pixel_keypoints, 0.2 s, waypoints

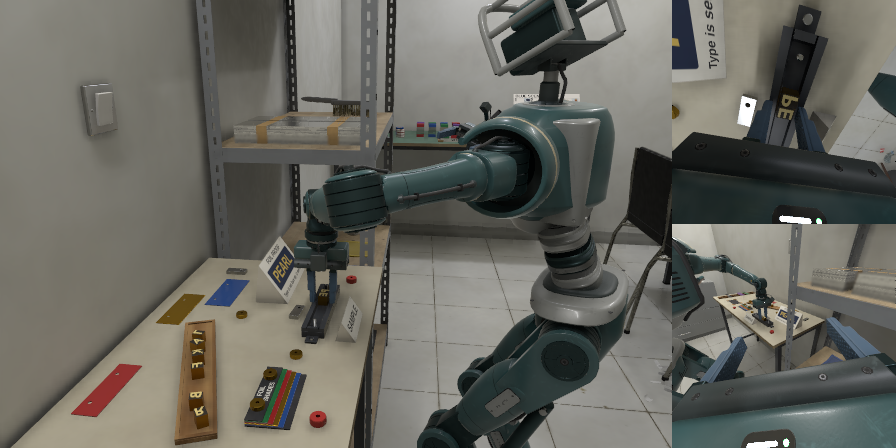R 351 -238 1509, -77 27 -58, -63 -47 62, 110. L -29 157 1124, 1 95 31, 99 4 -15, 32. Base. Camera 534, -1 -95 -31

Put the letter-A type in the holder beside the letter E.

R643366500 L485520495498599496474596496 B500500500
